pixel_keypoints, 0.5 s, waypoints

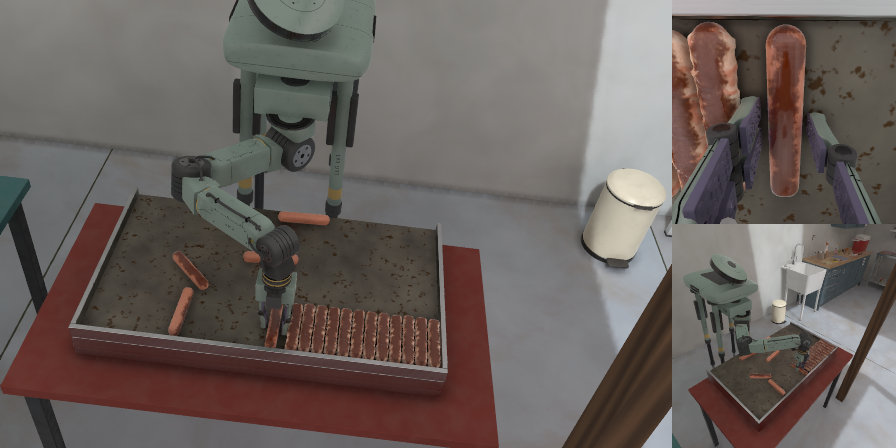R -141 224 1601, -9 73 68, -99 -12 0, 36. Base. Camera 1284, 9 -73 -68

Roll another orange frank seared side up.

R439561479441617480433614481 B500500500
